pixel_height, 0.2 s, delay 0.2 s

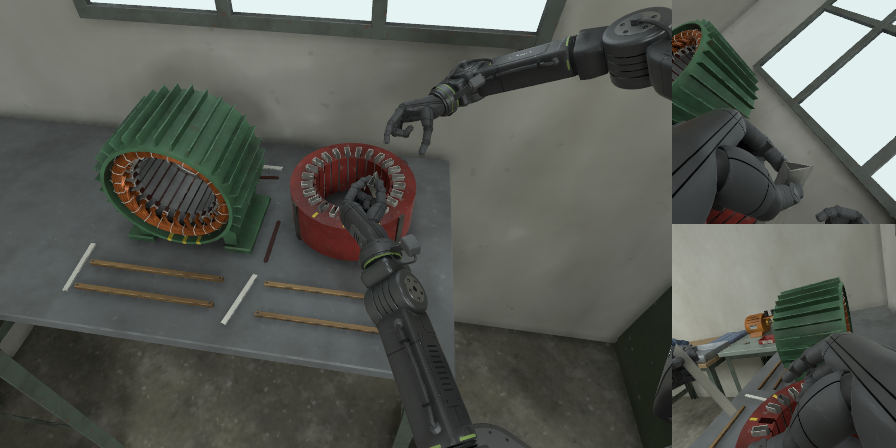R 132 520 672, -28 48 -83, -96 -22 19, 39, tips 13 4 105, 13 75 106, 5 37 63, -8 34 56, -18 33 50. L 62 488 526, 38 -12 92, 92 11 -37, 0, tips 13 -33 103, 14 -48 105, 5 -37 55, -9 -35 49, -18 -34 44. Base. Camera 742, 0 75 67, 100 0 0

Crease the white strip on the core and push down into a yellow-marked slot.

R404143221500500500501t500500500i500500500m500500500r500500500l500500501 L373175249466516512500t500497499i500504499m500499498r500499498l500499499 B500500500
